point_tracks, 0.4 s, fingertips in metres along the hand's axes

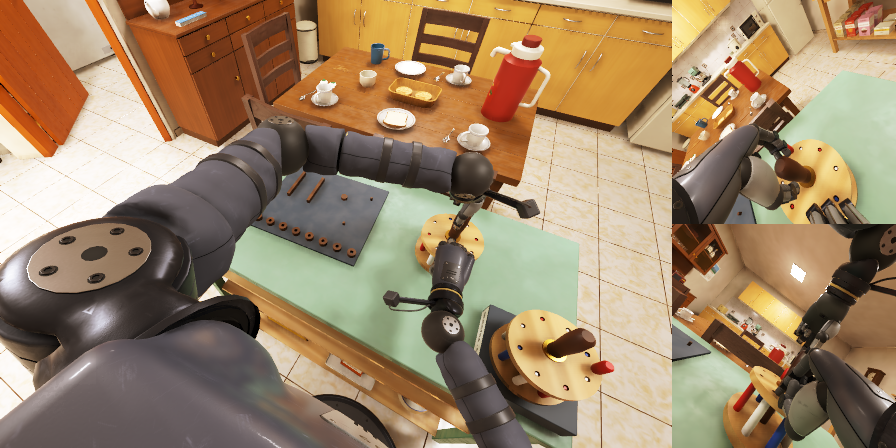R 251 63 684, 25 -14 96, 23 -95 -20, 0, tips 21 44 80, 17 48 124, 6 44 75, -10 40 66, -23 39 60. L 293 -14 660, 0 62 79, -63 61 -47, 36, tips 15 -21 125, 24 -72 125, 7 -72 126, -10 -40 66, -22 -39 59. Base. Head 39 52. Camera 673, 0 -61 -79
0: (445.5, 263.3, 0.569)
1: (438.3, 253.3, 0.686)
2: (440.8, 245.5, 0.682)
3 thumb: (0.021, 0.044, 0.080)
4 index: (0.017, 0.048, 0.124)
5 middle: (0.006, 0.044, 0.075)
6 ring: (-0.010, 0.040, 0.066)
7 little: (-0.023, 0.039, 0.060)
10: (482.9, 178.4, 0.565)
11: (456.6, 224.2, 0.646)
12: (466.9, 209.6, 0.673)
13 thumb: (0.015, -0.021, 0.125)
14 index: (0.024, -0.072, 0.125)
15 middle: (0.007, -0.072, 0.126)
16 ring: (-0.010, -0.040, 0.066)
17 little: (-0.022, -0.039, 0.059)
base: (0.000, 0.000, 0.000)
head: (0.678, 0.915)

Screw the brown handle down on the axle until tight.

0: (445.7, 263.3, 0.569)
1: (438.5, 253.3, 0.686)
2: (441.0, 245.5, 0.682)
4 index: (0.017, 0.046, 0.123)
5 middle: (0.006, 0.043, 0.075)
6 ring: (-0.010, 0.041, 0.067)
7 little: (-0.022, 0.038, 0.060)
10: (483.5, 177.9, 0.566)
11: (468.0, 225.5, 0.644)
12: (456.6, 207.0, 0.678)
13 thumb: (0.015, -0.020, 0.125)
14 index: (0.024, -0.071, 0.125)
16 ring: (-0.010, -0.040, 0.065)
17 little: (-0.021, -0.039, 0.059)
